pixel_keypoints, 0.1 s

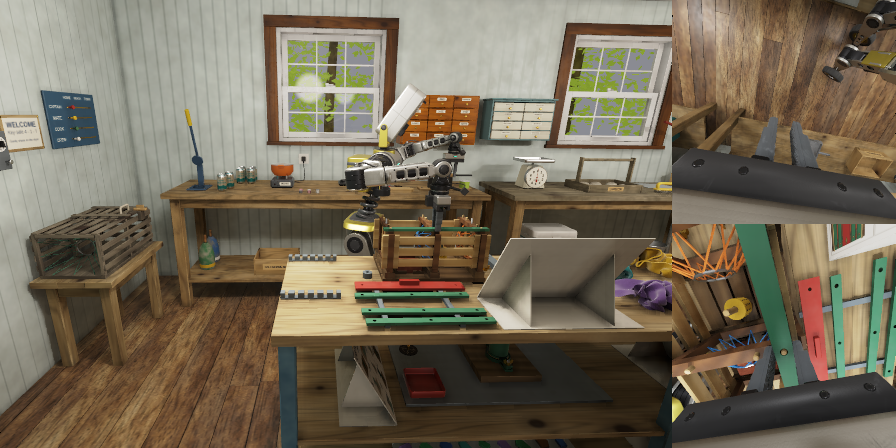R 360 9 1307, -1 96 28, 4 28 -96, 25. L 664 -282 2096, -1 96 28, -100 0 -3, 19. Base. Camera 1403, 1 -96 -28

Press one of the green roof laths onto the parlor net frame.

R602455500598503492600505510 L616394499610425499617425499 B500500500
